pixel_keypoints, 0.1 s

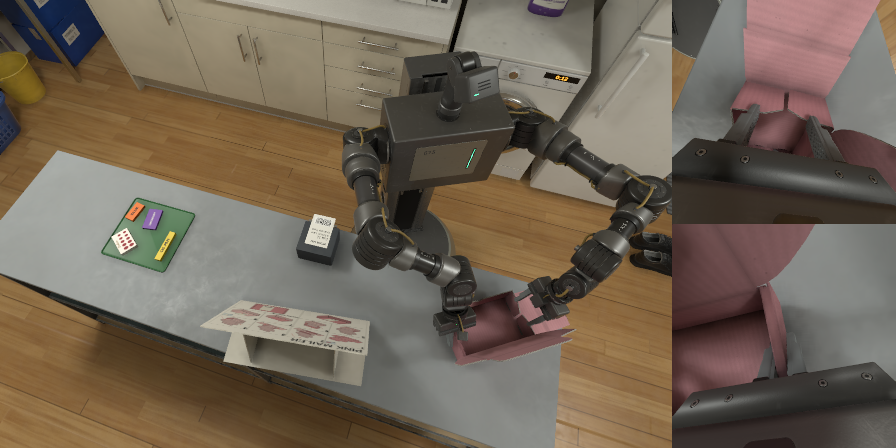R 351 351 1205, 14 79 59, -96 25 -11, 9. L 562 256 1190, -27 53 80, 27 84 -47, 66. Base. Camera 1261, -2 -47 -88

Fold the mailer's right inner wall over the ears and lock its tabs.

R616635510618674508612677509 L714606510693649510679609510 B500500500
